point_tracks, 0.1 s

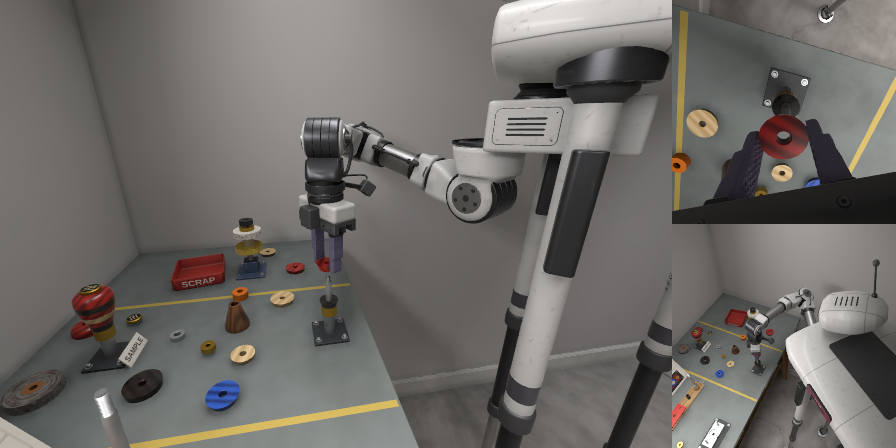R -17 70 570, 1 94 34, 61 26 -75, 42. Base. Camera 421, -2 -94 -33
0: (324.5, 198.8, 0.529)
1: (317.0, 254.7, 0.593)
2: (336.1, 266.1, 0.547)
base: (0.000, 0.000, 0.000)

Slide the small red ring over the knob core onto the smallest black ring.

0: (324.7, 202.8, 0.531)
1: (318.6, 259.0, 0.590)
2: (334.7, 268.8, 0.552)
